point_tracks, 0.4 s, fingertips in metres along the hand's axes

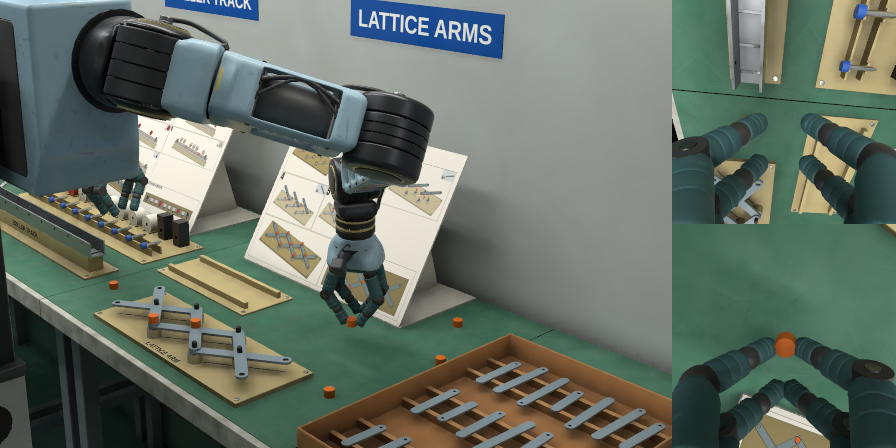R 32 136 1489, 2 92 39, -95 -11 30, 10, tips 19 -12 131, 19 14 131, -19 6 130, -19 -6 130. L -397 -34 1746, 10 97 23, 68 -23 69, 23, tips 19 20 131, 19 -20 131, -19 -20 132, -19 20 131. Base. Camera 662, 1 -95 -32
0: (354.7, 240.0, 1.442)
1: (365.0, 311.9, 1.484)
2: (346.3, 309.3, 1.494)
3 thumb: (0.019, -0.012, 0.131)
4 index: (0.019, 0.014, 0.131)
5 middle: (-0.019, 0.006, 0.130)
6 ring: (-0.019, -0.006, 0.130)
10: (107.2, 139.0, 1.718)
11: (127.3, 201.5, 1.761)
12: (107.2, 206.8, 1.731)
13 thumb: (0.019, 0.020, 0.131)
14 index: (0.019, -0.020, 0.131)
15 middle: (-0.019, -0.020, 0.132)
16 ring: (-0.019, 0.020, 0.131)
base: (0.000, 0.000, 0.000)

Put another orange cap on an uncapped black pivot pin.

0: (287.1, 232.6, 1.434)
1: (295.4, 304.8, 1.478)
2: (283.4, 303.0, 1.484)
3 thumb: (0.019, -0.005, 0.128)
4 index: (0.019, 0.001, 0.126)
5 middle: (-0.019, -0.004, 0.125)
6 ring: (-0.019, 0.005, 0.125)
10: (107.1, 138.9, 1.718)
11: (127.1, 201.5, 1.761)
12: (107.1, 206.7, 1.731)
15 middle: (-0.019, -0.021, 0.131)
16 ring: (-0.019, 0.021, 0.131)
